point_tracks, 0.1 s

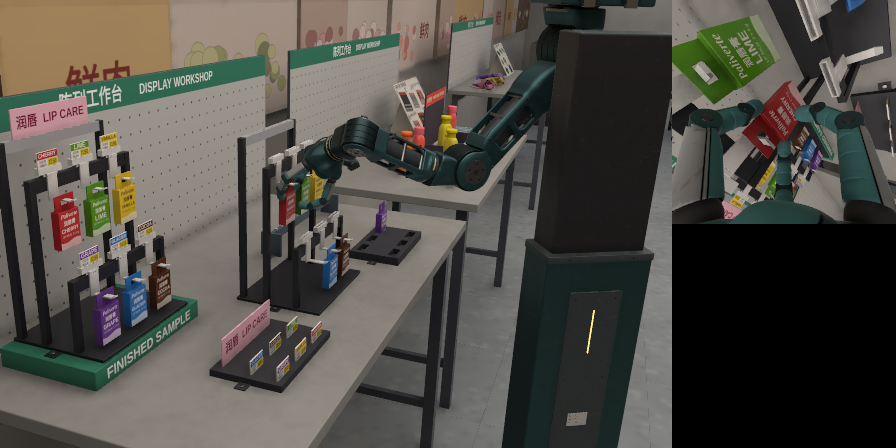R -92 -62 1580, -59 67 46, 5 59 -80, 48, tips 0 -36 152, 20 12 149, -32 18 152. Base. Camera 700, 3 -95 -32
0: (325.2, 157.3, 1.525)
1: (294.0, 187.1, 1.607)
2: (294.2, 204.1, 1.553)
3: (0.000, -0.036, 0.152)
4: (0.020, 0.012, 0.149)
5: (-0.032, 0.018, 0.152)
base: (0.000, 0.000, 0.000)

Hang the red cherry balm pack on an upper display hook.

0: (325.0, 157.6, 1.525)
1: (293.9, 187.3, 1.608)
2: (294.1, 204.5, 1.553)
3: (0.000, -0.037, 0.152)
5: (-0.033, 0.019, 0.152)
